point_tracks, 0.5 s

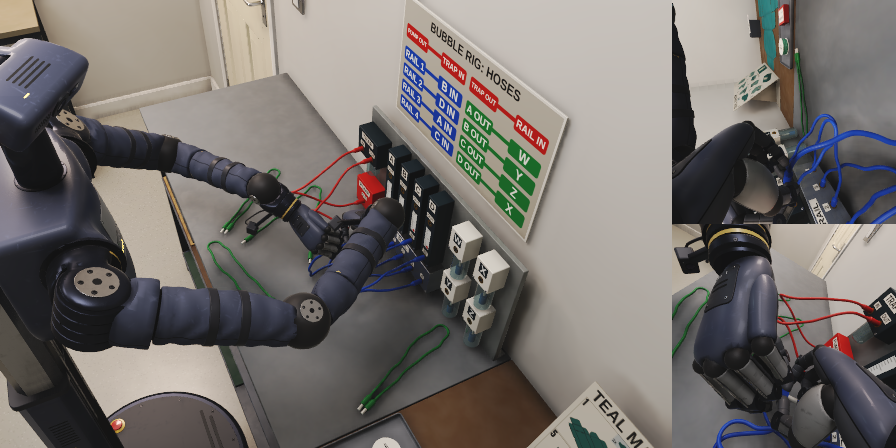R 29 55 1388, -15 73 67, -30 -68 67, 0, tips 18 36 106, 19 56 108, 6 45 62, -10 43 56, -22 41 51. L 9 52 1373, 76 26 60, -30 -68 67, 12, tips 15 -28 124, 16 -66 125, 6 -43 74, -10 -40 66, -21 -39 60. Base. Camera 1157, 0 -71 -71
0: (356.2, 208.5, 1.308)
1: (348.9, 249.5, 1.381)
2: (346.2, 243.5, 1.394)
3: (0.018, 0.036, 0.106)
4: (0.019, 0.056, 0.108)
5: (0.006, 0.045, 0.062)
6: (-0.010, 0.043, 0.056)
7: (-0.022, 0.041, 0.051)
10: (297.5, 232.9, 1.302)
11: (336.7, 240.8, 1.384)
12: (340.8, 250.3, 1.362)
13: (0.015, -0.028, 0.124)
14: (0.016, -0.066, 0.125)
15: (0.006, -0.043, 0.074)
16: (-0.010, -0.040, 0.066)
17: (-0.021, -0.039, 0.060)
base: (0.000, 0.000, 0.000)

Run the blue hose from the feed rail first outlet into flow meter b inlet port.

0: (356.1, 208.4, 1.308)
1: (348.8, 249.6, 1.381)
2: (346.1, 243.4, 1.395)
3: (0.020, 0.050, 0.098)
4: (0.022, 0.042, 0.099)
6: (-0.010, 0.044, 0.055)
7: (-0.021, 0.041, 0.052)
10: (297.4, 232.8, 1.302)
11: (337.2, 242.2, 1.380)
12: (340.0, 248.6, 1.366)
13: (0.015, -0.035, 0.124)
14: (0.016, -0.058, 0.125)
17: (-0.021, -0.039, 0.059)
